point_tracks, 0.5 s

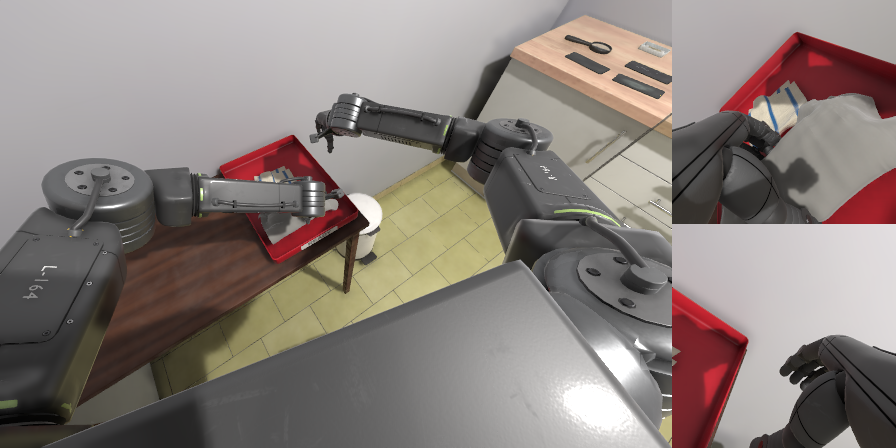R -31 -241 704, -7 36 93, -37 -88 31, 62, tips 12 2 104, 18 76 105, 3 77 105, -10 77 102, -23 78 91. L -101 -38 683, -1 49 87, 56 73 -40, 67, tips 14 1 105, 17 -79 105, 3 -78 105, -11 -77 102, -23 -74 92. Base. Camera 631, 0 -50 -87
0: (325.5, 104.5, 0.592)
1: (329.3, 149.6, 0.691)
2: (319.1, 127.4, 0.716)
3: (0.012, 0.002, 0.104)
4: (0.018, 0.076, 0.105)
5: (0.003, 0.077, 0.105)
6: (-0.010, 0.077, 0.102)
7: (-0.023, 0.078, 0.091)
10: (292.7, 181.6, 0.579)
11: (306.6, 220.5, 0.666)
12: (290.9, 198.5, 0.701)
13: (0.014, 0.001, 0.105)
14: (0.017, -0.079, 0.105)
15: (0.003, -0.078, 0.105)
16: (-0.011, -0.077, 0.102)
17: (-0.023, -0.074, 0.092)
base: (0.000, 0.000, 0.000)

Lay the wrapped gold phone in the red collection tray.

0: (325.2, 104.6, 0.592)
1: (329.0, 149.7, 0.691)
2: (318.8, 127.5, 0.716)
6: (-0.011, 0.076, 0.102)
10: (295.6, 192.1, 0.613)
11: (307.3, 225.8, 0.704)
12: (294.9, 208.1, 0.733)
13: (0.016, -0.050, 0.093)
14: (0.017, -0.050, 0.102)
15: (0.004, -0.064, 0.104)
16: (-0.011, -0.070, 0.102)
